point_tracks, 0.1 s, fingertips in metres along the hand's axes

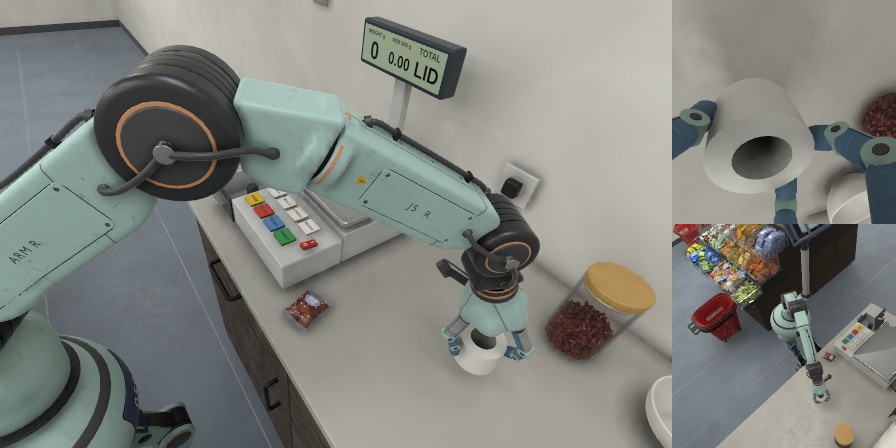R 255 188 578, 28 70 65, 96 -27 -11, 59, tips 0 -61 146, 21 14 145, -21 14 145. Camera 619, 6 -74 -66
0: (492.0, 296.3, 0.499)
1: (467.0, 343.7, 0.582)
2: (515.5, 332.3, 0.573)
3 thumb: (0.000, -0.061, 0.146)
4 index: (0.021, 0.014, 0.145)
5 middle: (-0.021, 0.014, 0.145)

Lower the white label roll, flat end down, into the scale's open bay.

0: (491.5, 294.9, 0.498)
1: (471.0, 341.5, 0.581)
2: (510.5, 332.2, 0.573)
3 thumb: (0.000, -0.042, 0.146)
4 index: (0.005, 0.003, 0.137)
5 middle: (-0.005, 0.003, 0.137)
